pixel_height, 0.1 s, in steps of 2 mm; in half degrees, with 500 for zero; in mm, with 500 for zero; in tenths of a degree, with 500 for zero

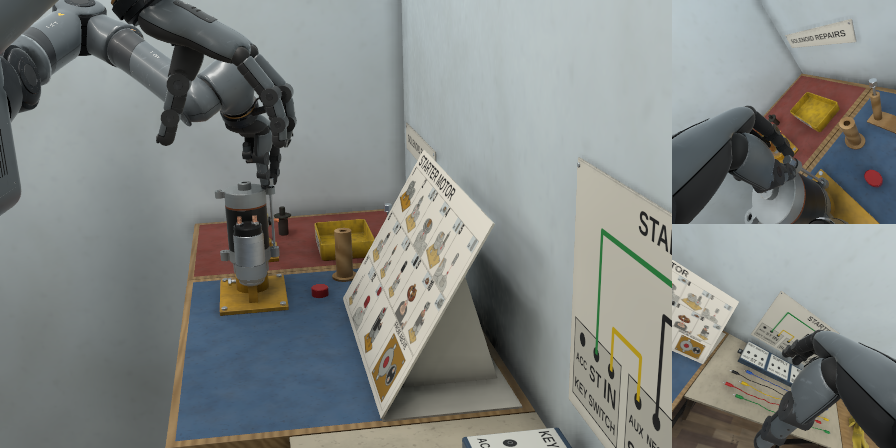R -120 176 869, 0 100 0, 100 0 -6, 96, tips 17 -13 122, 29 106 123, 6 107 125, -18 107 121. L -142 398 1526, 2 100 1, -20 1 -98, 0, tips 16 -36 123, 24 -58 124, 6 -45 63, -14 -43 56. Base. Camera 1461, -1 31 95, 100 5 0

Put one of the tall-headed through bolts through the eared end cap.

R224130642 L267178530499530501500t506483494i499517493m500500500r500500500 B500500500
